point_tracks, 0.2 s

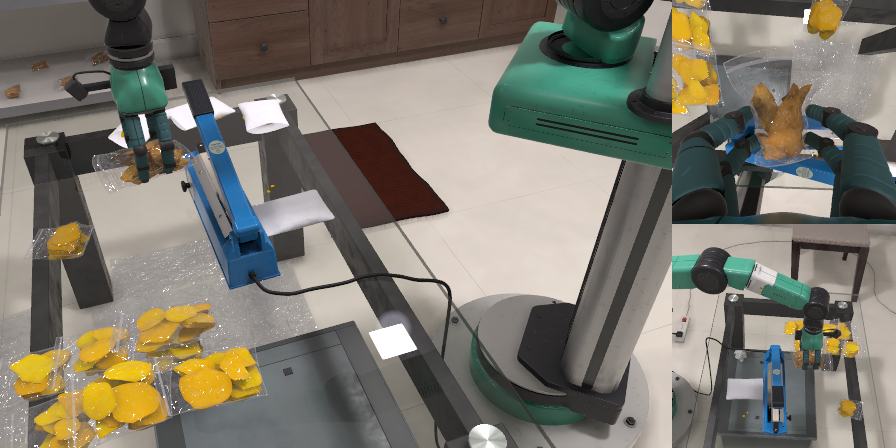R -275 -100 940, -2 79 61, -42 -56 71, 56, tips 18 -40 146, 18 32 146, -18 31 147, -18 -32 147. Camera 692, -1 -78 -62
0: (135.4, 80.7, 0.866)
1: (155.0, 168.5, 0.912)
2: (144.2, 143.4, 0.967)
3: (0.018, -0.040, 0.146)
4: (0.018, 0.032, 0.146)
5: (-0.018, 0.031, 0.147)
6: (-0.018, -0.032, 0.147)

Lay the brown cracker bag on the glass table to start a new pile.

0: (153.1, 72.4, 0.830)
1: (172.7, 163.8, 0.878)
2: (160.7, 138.8, 0.930)
3: (0.018, -0.039, 0.146)
4: (0.018, 0.031, 0.146)
5: (-0.018, 0.030, 0.146)
6: (-0.018, -0.029, 0.146)
